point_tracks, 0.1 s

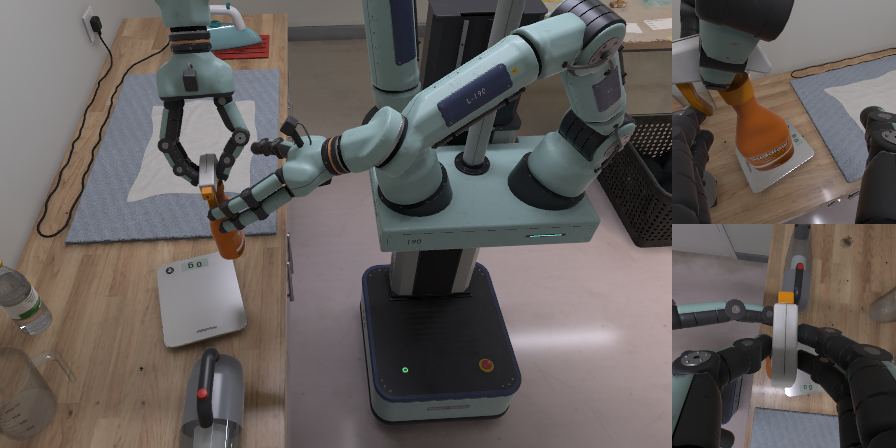R -202 -87 847, 6 94 33, -99 9 -7, 18, tips 0 -21 176, 15 20 178, -15 20 178. L -160 -74 923, -86 17 48, 22 -73 65, 152, tips 0 92 177, 15 -90 178, -15 -91 178. Camera 972, 0 -67 -74
0: (196.3, 90.4, 0.807)
1: (219.3, 167.0, 0.848)
2: (195.1, 168.8, 0.846)
3: (0.000, -0.021, 0.176)
4: (0.015, 0.020, 0.178)
5: (-0.015, 0.020, 0.178)
10: (300.1, 164.7, 0.865)
11: (258.5, 148.3, 0.979)
12: (224.7, 215.8, 0.867)
13: (0.000, 0.092, 0.177)
14: (0.015, -0.090, 0.178)
15: (-0.015, -0.091, 0.178)

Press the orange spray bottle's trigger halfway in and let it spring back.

0: (196.2, 90.5, 0.801)
1: (214.7, 167.3, 0.846)
2: (199.8, 168.4, 0.844)
3: (0.000, -0.001, 0.168)
4: (0.015, 0.003, 0.172)
5: (-0.015, 0.003, 0.171)
10: (300.1, 169.3, 0.856)
11: (257.9, 154.0, 0.968)
12: (224.6, 218.0, 0.862)
14: (0.015, -0.078, 0.182)
